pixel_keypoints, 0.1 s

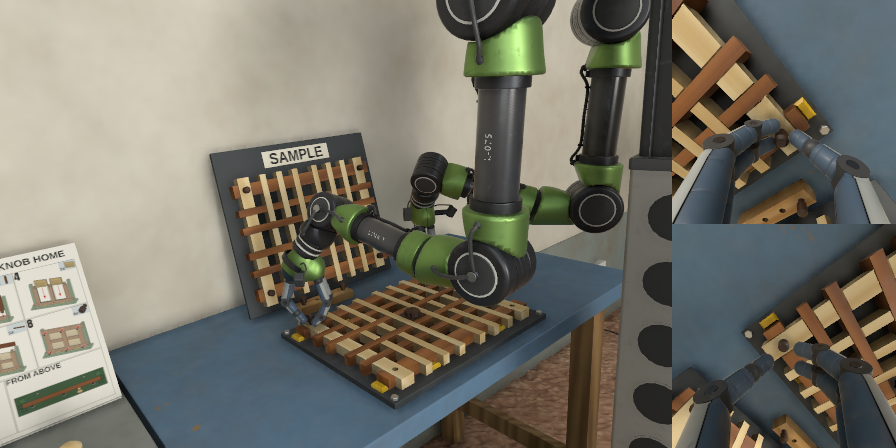R 220 85 1223, 8 96 25, 13 24 -96, 21, tips 0 -20 146, 12 19 146, -12 18 147. L -56 197 1030, 10 96 25, -99 6 15, 11, tips 0 15 145, 12 -13 146, -12 -15 147. Base. Camera 494, -8 -96 -25

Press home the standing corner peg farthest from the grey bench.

R584480500583544503588554497t500500500i500500500m500500500 L466556500464636500481635500t500502500i500499500m500499500 B500500500
